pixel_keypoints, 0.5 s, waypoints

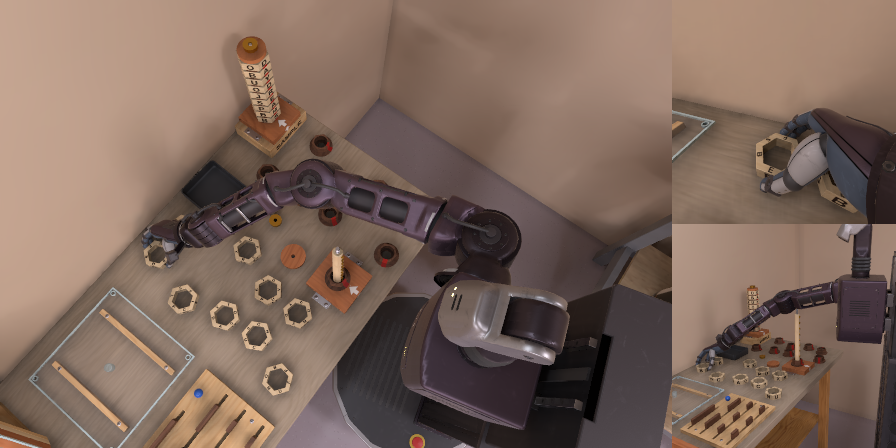R -406 67 1101, -39 66 64, -74 -64 21, 60, tips 12 3 105, 20 76 105, 5 76 105, -8 34 56, -17 33 50. Base. Camera 1083, 0 -32 -95

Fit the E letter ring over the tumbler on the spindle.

R332490501332555503315530499t501517499i499489500m500489499r500500497l500500498 B500500500
